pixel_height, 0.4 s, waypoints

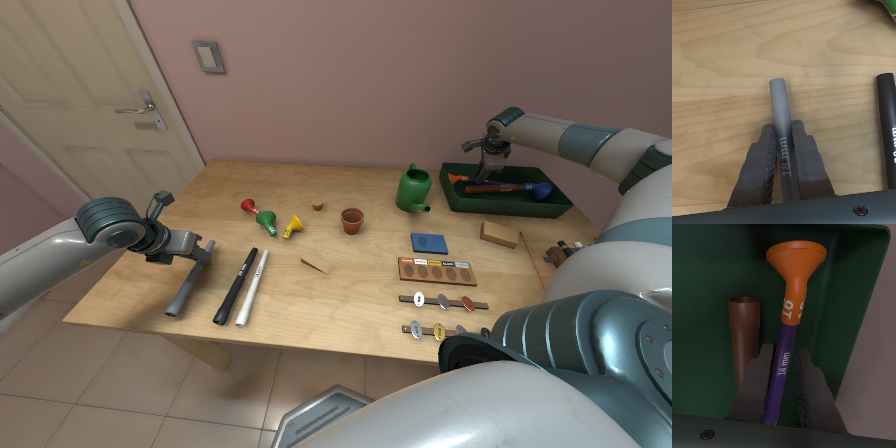R 545 483 717, 30 89 35, 13 -40 91, 24. L -369 507 365, 2 92 40, 100 0 -5, 18. Base. Head -26 46. Camera 548, 0 72 70, 100 0 0

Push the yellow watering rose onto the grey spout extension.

R467164145491472502500 L224220128500500500482 B500500500
